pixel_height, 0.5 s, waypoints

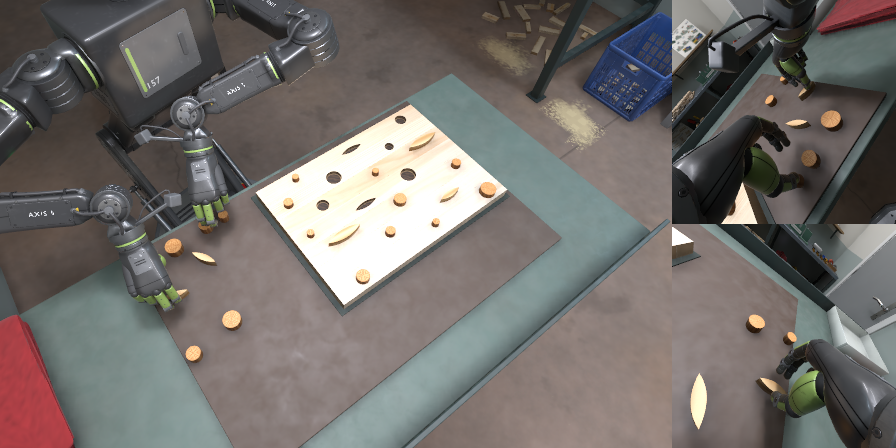R -344 881 359, 2 100 -3, 45 -4 -89, 26, tips 15 27 125, 24 67 125, 6 67 125, -10 40 66, -21 39 60. L -284 857 544, 1 100 -4, -21 4 98, 40, tips 15 -19 125, 23 -74 125, 6 -74 125, -10 -40 66, -22 -39 60. Base. Camera 937, 0 86 51, 100 0 0

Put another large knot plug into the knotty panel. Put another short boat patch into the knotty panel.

R170291056500500500501t501500501i500500500m500500500r500500500l500500500 L200217059500509500500t501500500i500500500m500500500r500500499l500500499 B500500500
